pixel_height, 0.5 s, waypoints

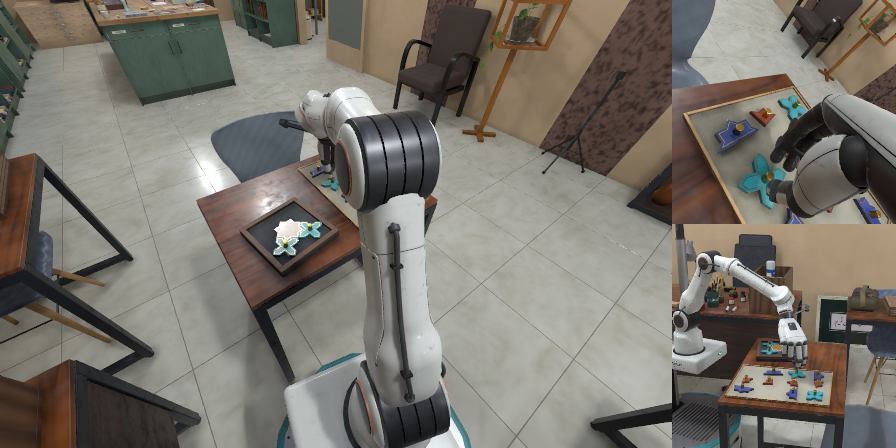R -10 543 767, 0 100 -1, 43 1 90, 21, tips 21 45 177, 34 87 178, 9 88 178, -14 57 93, -30 55 84. Base. Camera 612, 0 73 69, 100 0 0

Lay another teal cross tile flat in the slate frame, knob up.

R331176043501500500501t500500500m500501500r500500500l500500500 B500500500
